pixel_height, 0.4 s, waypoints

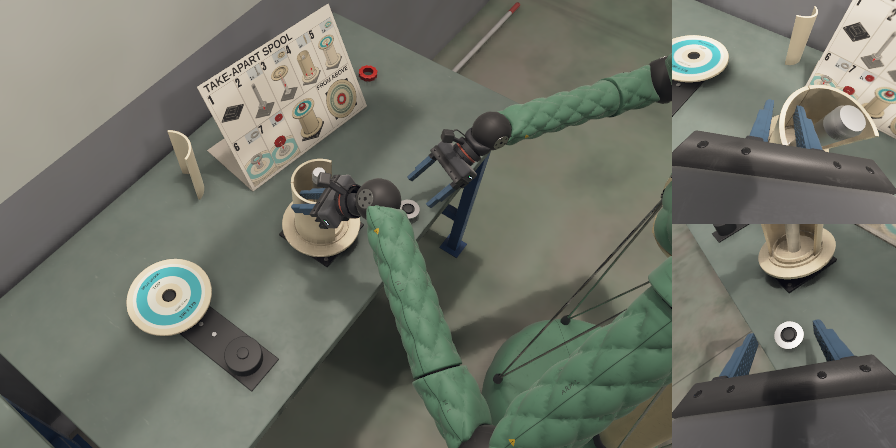R 201 1174 848, -72 60 -36, -44 0 90, 78. L -79 1071 741, -75 55 37, 45 0 90, 29. Camera 1258, 0 84 54, 100 1 0

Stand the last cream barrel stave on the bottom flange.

R421188084 L300194212
